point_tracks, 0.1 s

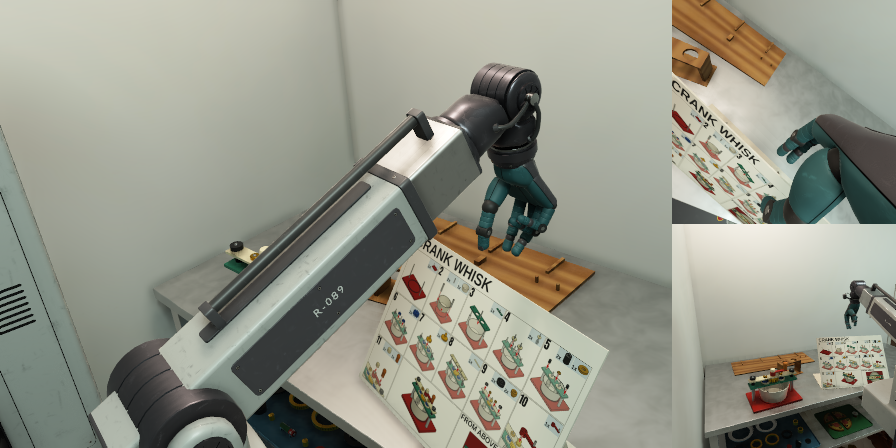R 238 27 975, -28 94 19, 78 11 62, 50, tips 15 15 122, 24 81 124, 6 80 123, -8 32 78, -18 32 70. Base. Camera 1701, -11 -88 -47
0: (526.2, 162.8, 0.952)
1: (482.8, 239.5, 0.953)
2: (513.0, 243.9, 0.997)
3: (0.015, 0.015, 0.122)
4: (0.024, 0.081, 0.124)
5: (0.006, 0.080, 0.123)
6: (-0.008, 0.032, 0.078)
7: (-0.018, 0.032, 0.070)
base: (0.000, 0.000, 0.000)

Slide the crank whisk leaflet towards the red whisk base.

0: (517.7, 156.5, 0.937)
1: (469.0, 233.4, 0.932)
2: (508.6, 239.8, 0.988)
3: (0.015, 0.003, 0.122)
4: (0.024, 0.092, 0.123)
5: (0.006, 0.091, 0.123)
6: (-0.008, 0.031, 0.077)
7: (-0.018, 0.032, 0.071)
